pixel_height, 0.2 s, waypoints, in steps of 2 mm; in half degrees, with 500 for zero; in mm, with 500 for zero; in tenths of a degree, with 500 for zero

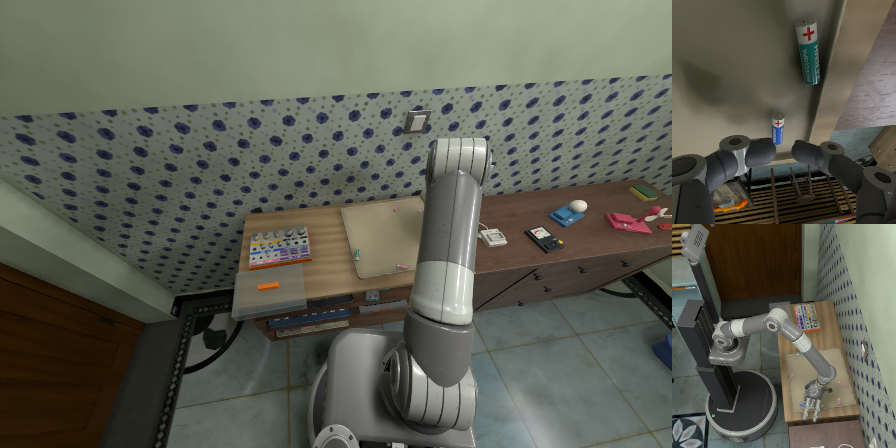R 442 758 516, 22 89 -40, 97 -18 15, 14, tips 0 -20 158, 30 124 157, 0 17 160, -30 122 159. Base. Camera 1652, 0 78 63, 100 0 0

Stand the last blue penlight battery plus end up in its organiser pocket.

R443242443500500500501t500500500i500500500m500500500r500503497 B500500500
